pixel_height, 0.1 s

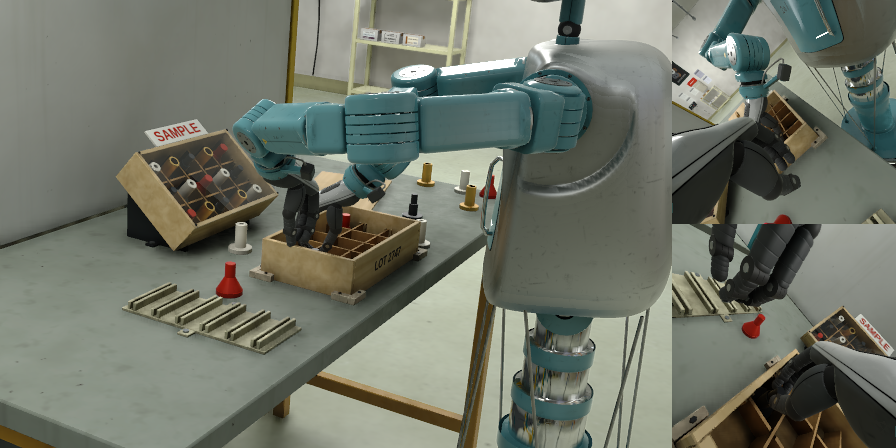R 9 563 1608, -3 100 3, -98 -4 22, 6, tips 15 37 124, 23 58 125, 7 59 124. L -26 495 1477, 0 100 0, -47 0 -88, 15, tips 15 -31 125, 23 -62 125, 7 -62 125. Base. Camera 628, 2 30 95, 100 -8 0

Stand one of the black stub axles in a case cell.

R316249065500500500494t501514495i498492497m500493496 L296235133500500500501t500500500i500500499m500500500
